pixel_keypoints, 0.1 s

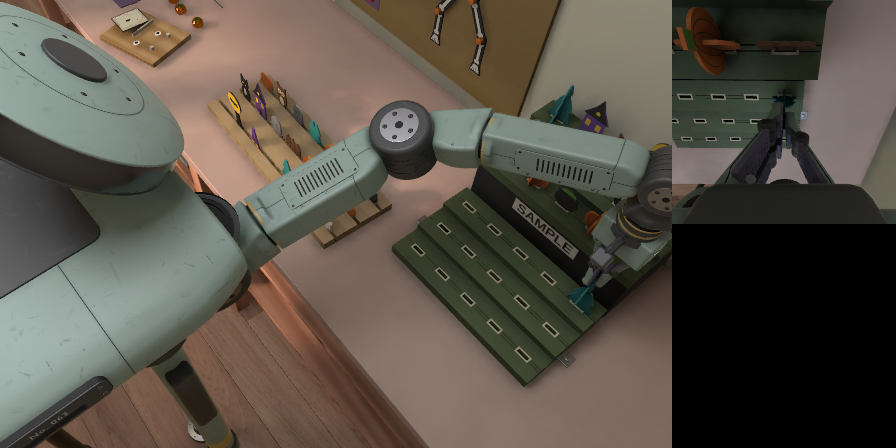R 429 83 963, -1 56 83, 62 65 -44, 2. Base. Camera 1800, 1 -56 -83

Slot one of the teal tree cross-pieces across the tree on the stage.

R787523517753576514761587516 B500500500
